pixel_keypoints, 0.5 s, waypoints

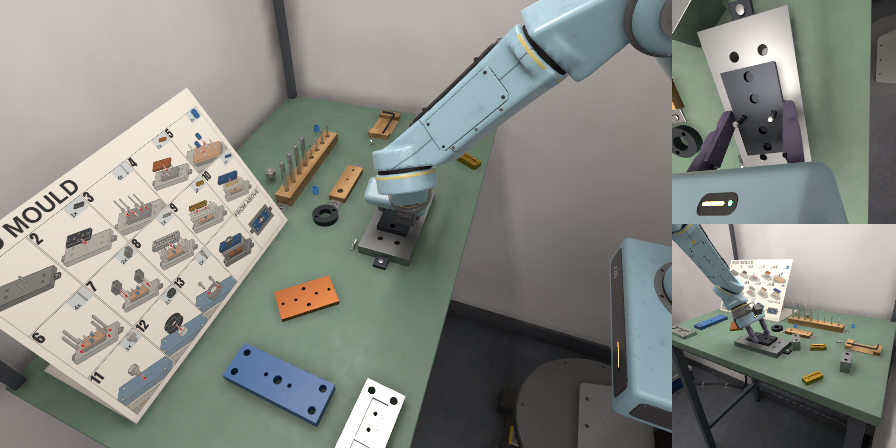R 144 -20 748, 24 30 92, 92 24 -32, 56. Camera 570, -6 -70 -71

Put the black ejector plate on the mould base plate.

R571448503554476505599492501
